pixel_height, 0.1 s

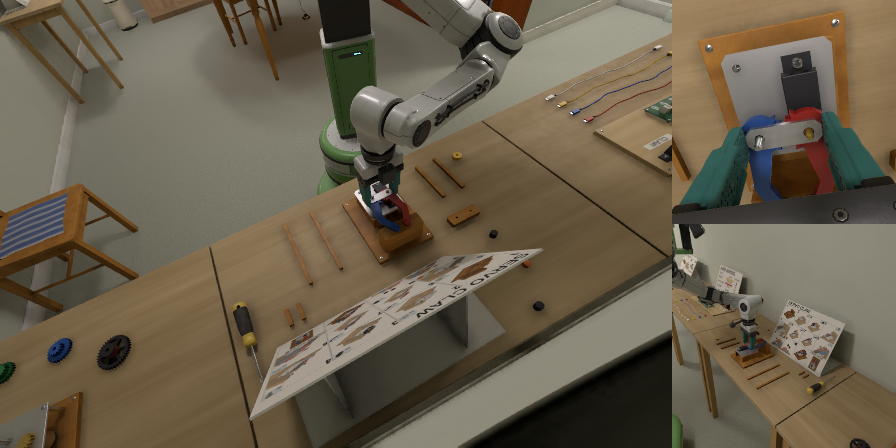R 20 556 471, 0 100 0, 91 0 42, 63. Base. Camera 648, -13 81 57, 99 15 0

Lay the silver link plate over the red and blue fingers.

R379192092500500500514 B500500500
